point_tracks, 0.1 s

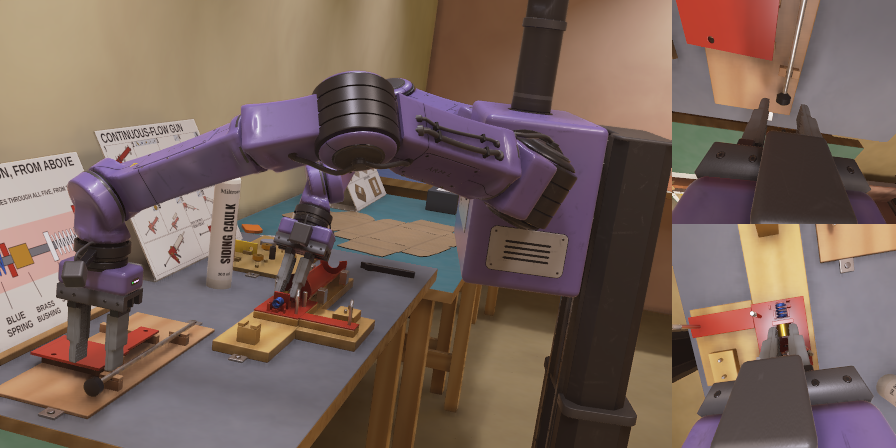R -85 117 1502, -31 92 -25, -94 -25 23, 16. L -308 168 1104, -12 97 21, 95 17 -25, 41. Base. Camera 492, 12 -97 -21
0: (308.1, 226.7, 1.532)
1: (296.0, 292.7, 1.498)
2: (276.9, 287.1, 1.507)
10: (100.6, 263.8, 1.078)
11: (116.4, 358.6, 1.096)
12: (74.3, 348.7, 1.111)
base: (0.000, 0.000, 0.000)

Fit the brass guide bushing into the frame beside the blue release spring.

0: (307.8, 226.7, 1.532)
1: (294.8, 292.4, 1.499)
2: (277.7, 287.4, 1.506)
10: (100.5, 264.0, 1.078)
11: (116.3, 358.8, 1.096)
12: (74.2, 348.9, 1.111)
